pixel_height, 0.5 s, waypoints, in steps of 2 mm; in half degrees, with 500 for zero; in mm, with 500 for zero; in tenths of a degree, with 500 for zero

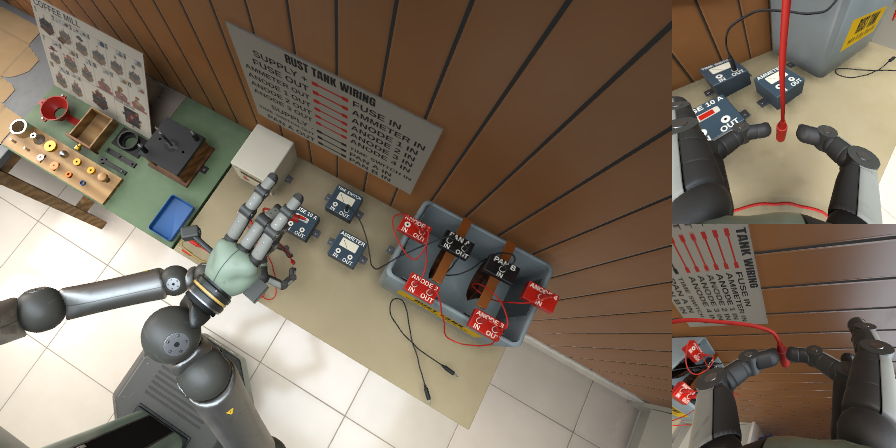R -81 588 181, 63 8 77, 5 -100 6, 6, tips 0 -14 128, 23 78 145, 0 9 132, -23 77 145. L -125 1109 196, 87 44 23, 24 4 -97, 26, tips 0 22 129, 23 -101 131, 0 -21 131, -23 -101 131. Base. Camera 1969, -1 96 27, 100 1 0

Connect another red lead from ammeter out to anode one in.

R285212690500500500494t500506497i500499500m500490495r500499500 L294261430501500500487t500494501i500498498m500507500r500498498 B500500500
